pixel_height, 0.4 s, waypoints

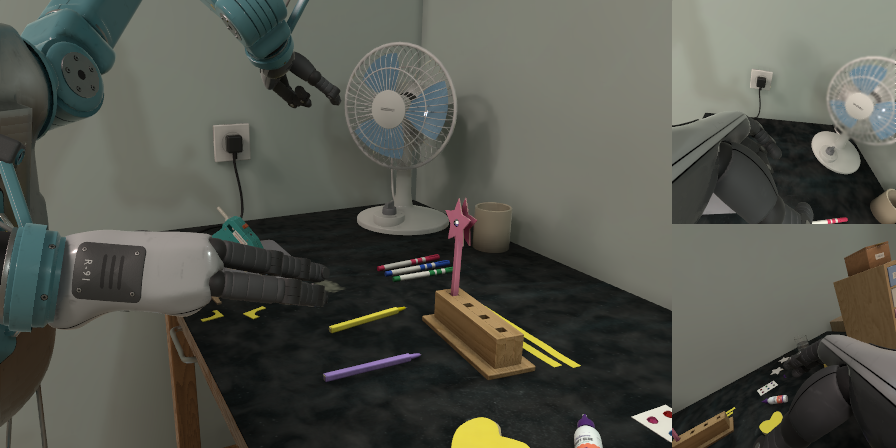R -68 174 433, 47 42 77, 88 -15 -46, 96, tips 15 -12 123, 21 106 124, 4 106 125. L -23 93 957, 70 63 35, 57 -19 -80, 37, tips 16 -10 118, 16 -79 111, 6 -44 74. Camera 402, 0 29 96, 100 0 0

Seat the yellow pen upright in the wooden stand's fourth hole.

R247278228500500500500 L311161210472476507479t501484488i502511496m500501500
